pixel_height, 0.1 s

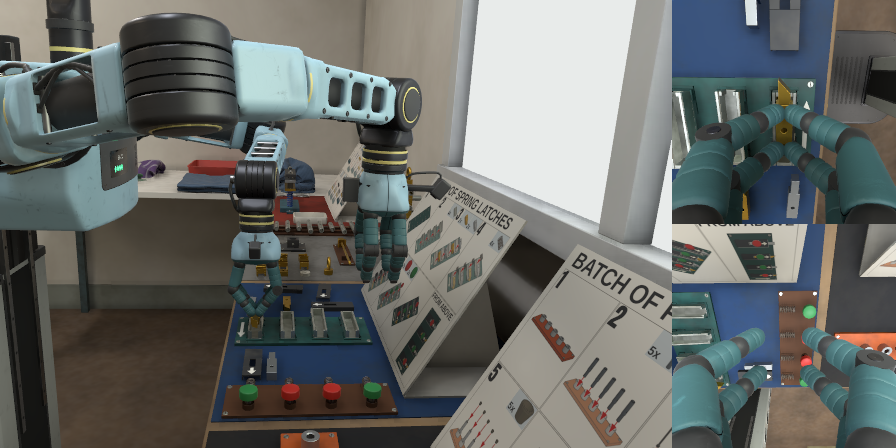R 67 229 702, 0 100 0, 10 0 -100, 29, tips 19 -23 131, 19 23 131, -19 23 131, -19 -23 131. L -124 364 869, 2 99 -13, -99 0 -10, 0, tips 19 7 130, 19 -7 130, -19 -7 130, -19 7 130. Base. Camera 419, 1 24 97, 100 -4 0

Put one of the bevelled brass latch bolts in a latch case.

R376266190500500500499t500501500i500499500m500499500r500501500 L255307052500500499500t500488494i500520489m500520489r500480489 B500500500
